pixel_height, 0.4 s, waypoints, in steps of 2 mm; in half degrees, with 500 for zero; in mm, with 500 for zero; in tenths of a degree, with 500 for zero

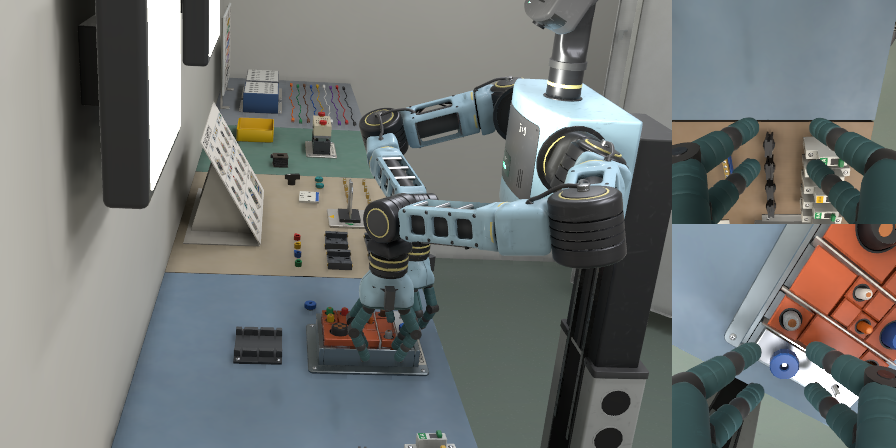R 182 754 1474, 0 100 1, -61 -1 80, 32, tips 18 -24 131, 19 24 131, -19 24 131, -19 -24 131. L 113 670 1204, 0 100 0, 100 0 5, 37, tips 19 27 131, 19 -26 131, -19 -27 131, -19 26 131. Base. Camera 1722, 2 36 93, 100 -6 0

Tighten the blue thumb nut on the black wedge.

R406317484503419498500i500500500m500500500r500500500 L380346526500500500501t500500500i500500500m500500500r500499500 B500500500
